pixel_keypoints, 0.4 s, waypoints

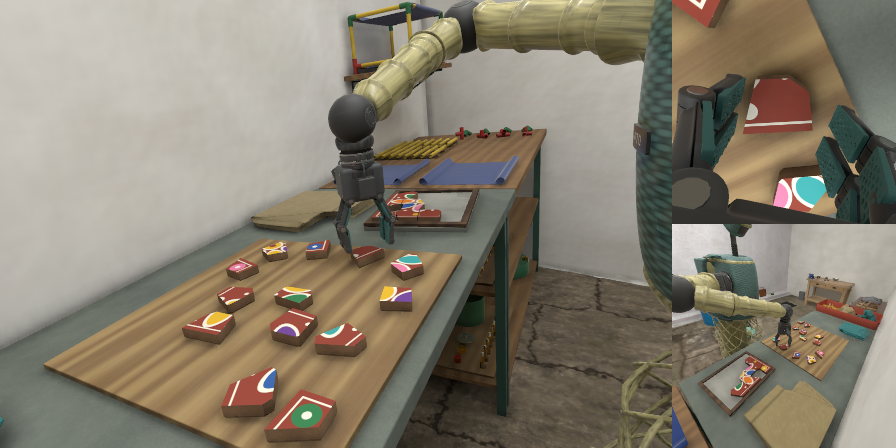R 60 28 815, 13 94 31, 96 -20 19, 72. Base. Camera 344, -13 -94 -31

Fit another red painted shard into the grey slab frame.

R523445508 B500500500
